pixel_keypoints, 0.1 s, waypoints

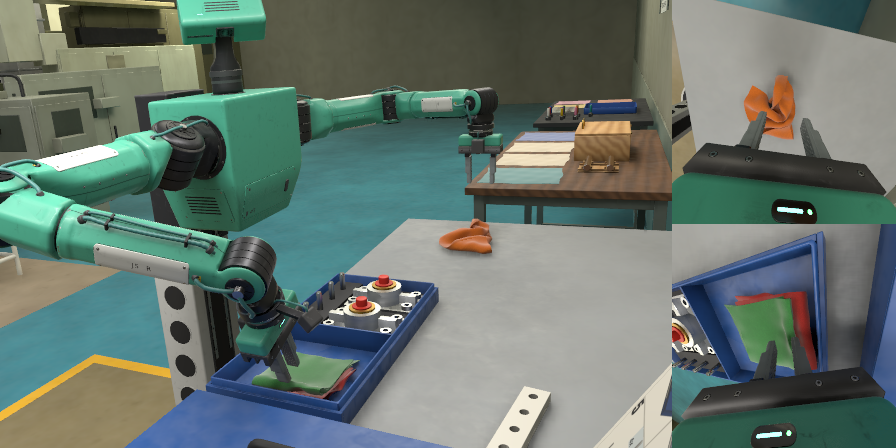R -77 226 940, 22 78 58, -38 62 -69, 22. L 397 -124 1635, 7 96 28, 91 5 -41, 50. Base. Camera 526, -7 -96 -27

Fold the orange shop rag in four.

R427614494455678496443712492 L642366501655432500630431500 B500500500
